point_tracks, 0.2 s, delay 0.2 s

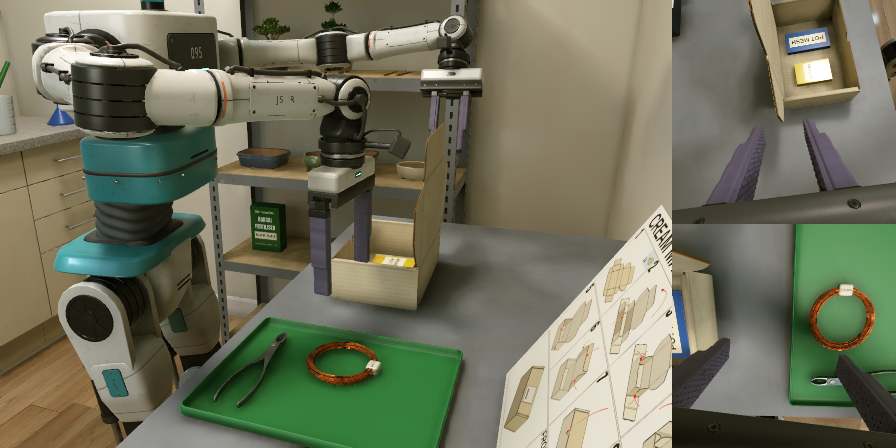R 12 69 862, 1 95 32, -45 29 -84, 124. L 234 -166 1195, -12 98 -16, -95 -6 31, 45. Base. Camera 454, -1 -95 -32
0: (342.1, 192.8, 0.823)
1: (362.0, 252.3, 0.923)
2: (320.4, 286.5, 0.801)
10: (450.1, 91.6, 1.214)
11: (429.9, 144.6, 1.205)
12: (461.0, 145.2, 1.185)
base: (0.000, 0.000, 0.000)

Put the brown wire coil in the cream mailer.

0: (341.3, 239.6, 0.749)
1: (375.5, 302.8, 0.836)
2: (303.4, 338.8, 0.740)
10: (450.0, 91.5, 1.214)
11: (429.9, 144.5, 1.205)
12: (461.0, 145.2, 1.185)
